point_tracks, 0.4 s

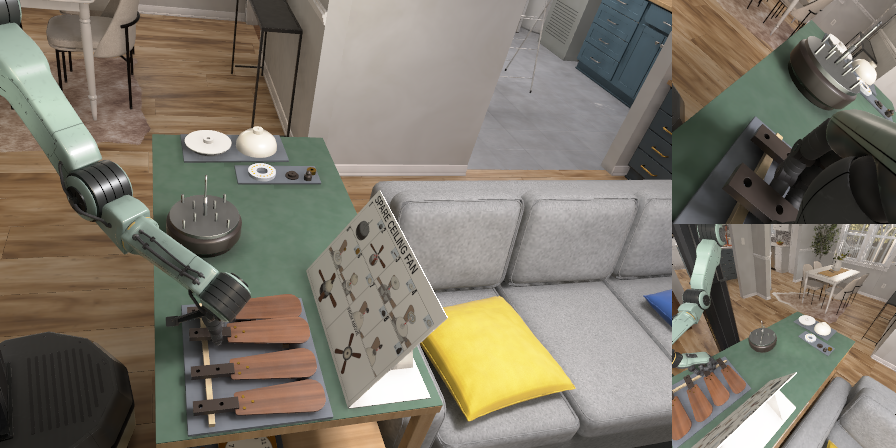R -259 232 1226, -7 78 63, -24 -62 75, 20, tips 20 37 148, 30 76 149, 8 76 150, -14 50 68. Base. Camera 1014, 16 -78 -60
0: (212.0, 291.3, 1.151)
1: (216.3, 337.2, 1.211)
2: (214.8, 323.1, 1.241)
3: (0.020, 0.037, 0.148)
4: (0.030, 0.076, 0.149)
5: (0.008, 0.076, 0.150)
6: (-0.014, 0.050, 0.068)
base: (0.000, 0.000, 0.000)

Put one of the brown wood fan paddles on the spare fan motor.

0: (211.2, 290.5, 1.149)
1: (216.0, 333.6, 1.215)
2: (215.0, 324.8, 1.234)
3: (0.023, 0.070, 0.135)
4: (0.028, 0.061, 0.144)
5: (0.007, 0.059, 0.142)
6: (-0.014, 0.052, 0.068)
